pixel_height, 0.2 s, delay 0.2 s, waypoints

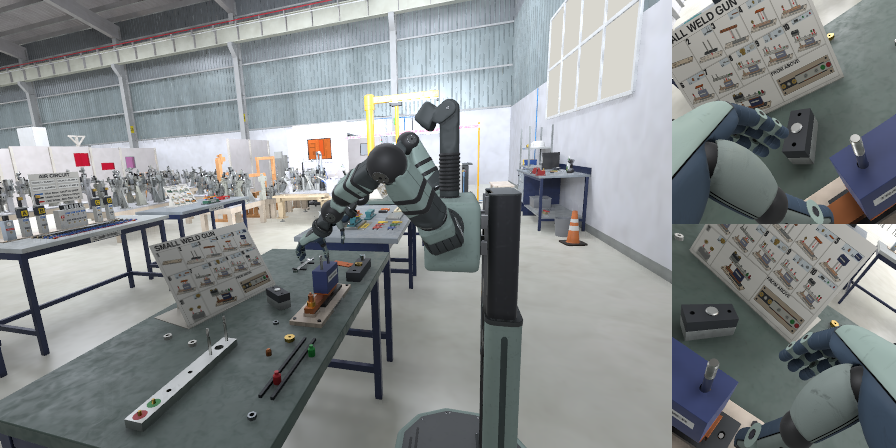R -32 317 1300, -12 93 -35, -95 0 31, 68, tips 13 0 104, 18 80 105, 4 80 106, -11 80 102. L -90 318 1126, 10 93 35, 95 1 -31, 68, tips 12 1 104, 17 -79 105, 3 -79 106, -11 -80 102. Base. Camera 518, -1 19 98, 100 6 0

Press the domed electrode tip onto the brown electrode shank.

R334232224513500496498t500500500i500499500m500499500r500498500 L309250223487500503498t500501500i501501500m501501499r500501500 B500499500
